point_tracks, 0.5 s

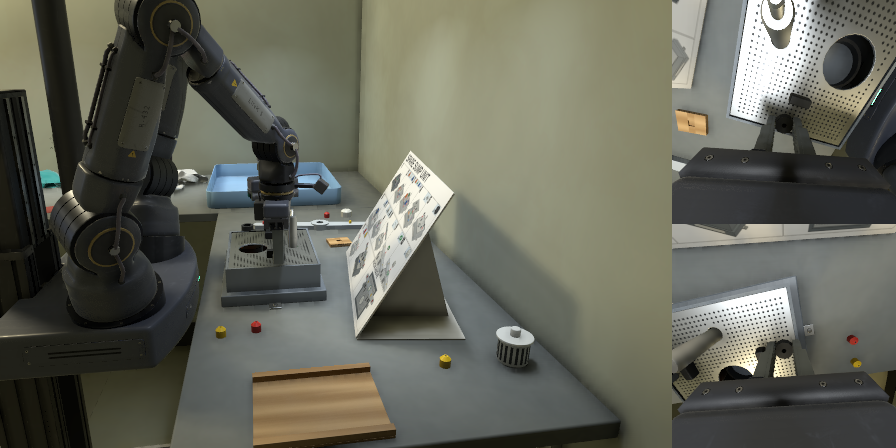R -115 62 995, -1 95 30, 5 30 -95, 23. L -149 5 1177, -1 95 30, -92 11 -38, 23. Base. Camera 451, 1 -95 -30
0: (276.4, 196.4, 0.959)
1: (278.8, 250.0, 1.016)
2: (277.6, 257.8, 0.974)
10: (271.6, 176.1, 1.141)
11: (264.2, 226.3, 1.169)
12: (281.7, 224.3, 1.186)
base: (0.000, 0.000, 0.000)

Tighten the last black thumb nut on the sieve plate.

0: (276.7, 196.6, 0.959)
1: (287.1, 252.6, 1.004)
2: (269.3, 255.7, 0.986)
10: (272.7, 176.4, 1.141)
11: (268.7, 224.0, 1.189)
12: (279.6, 227.3, 1.165)
